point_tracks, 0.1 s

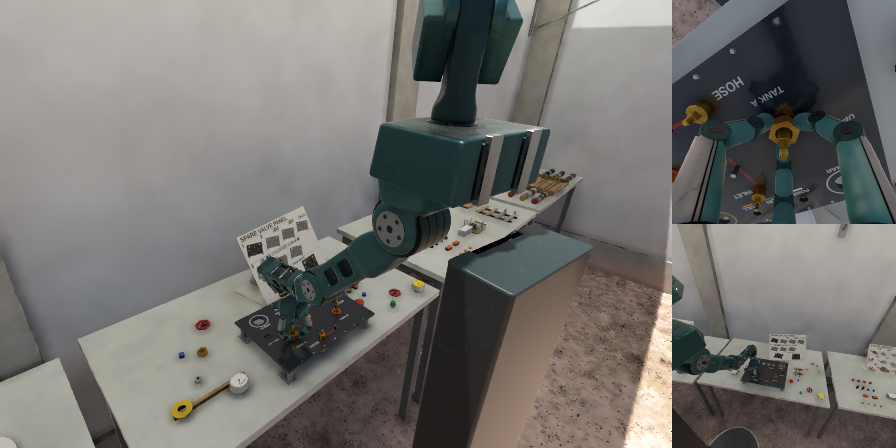R -138 358 1166, -4 90 42, -97 -13 20, 27, tips 0 -22 152, 19 11 152, -19 11 152. Base. Camera 899, 4 -91 -42
0: (292.1, 302.7, 1.115)
1: (299.4, 333.9, 1.162)
2: (285.9, 331.1, 1.171)
3: (0.000, -0.022, 0.152)
4: (0.019, 0.011, 0.152)
5: (-0.019, 0.011, 0.152)
base: (0.000, 0.000, 0.000)

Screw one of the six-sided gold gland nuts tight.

0: (292.5, 302.2, 1.117)
1: (297.6, 333.6, 1.162)
2: (288.2, 330.8, 1.171)
